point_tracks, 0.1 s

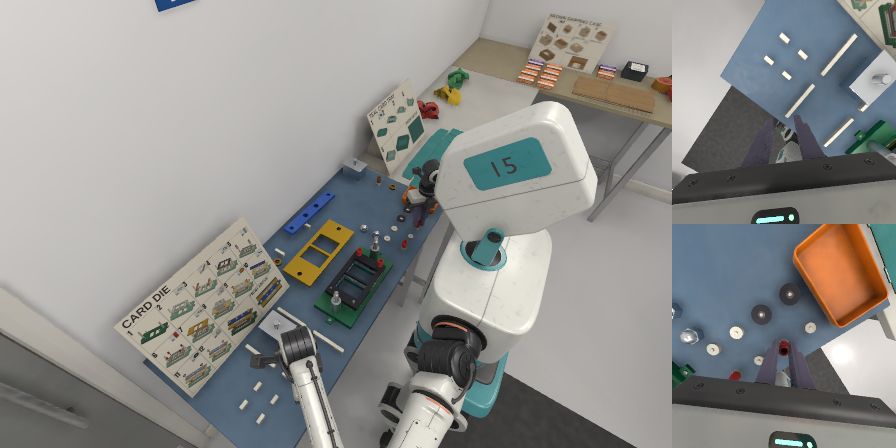R 320 -6 1324, -1 66 75, 97 -17 17, 18. L -78 400 838, -2 66 75, -23 -73 64, 38. Base. Camera 1896, 2 -66 -75
0: (423.8, 199.6, 1.234)
1: (412.8, 222.4, 1.321)
2: (421.9, 220.7, 1.327)
10: (300.5, 369.5, 0.748)
11: (301.3, 374.1, 0.856)
12: (305.4, 398.4, 0.820)
base: (0.000, 0.000, 0.000)

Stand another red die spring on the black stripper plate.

0: (424.6, 196.5, 1.221)
1: (415.5, 219.3, 1.309)
2: (420.4, 218.4, 1.312)
10: (300.6, 369.5, 0.748)
11: (301.4, 374.1, 0.856)
12: (305.5, 398.4, 0.820)
